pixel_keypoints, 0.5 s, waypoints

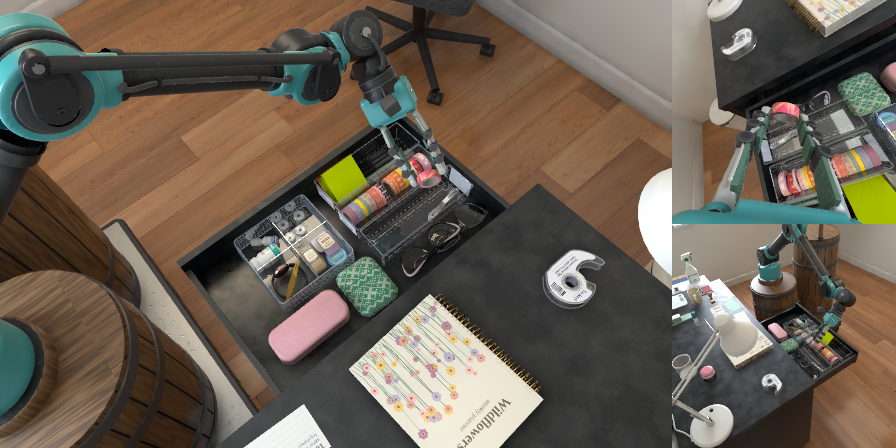R 157 -98 985, 50 81 32, -84 37 39, 40. Camera 1004, -9 -48 -87

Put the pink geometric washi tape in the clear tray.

R537330587577399600555422567
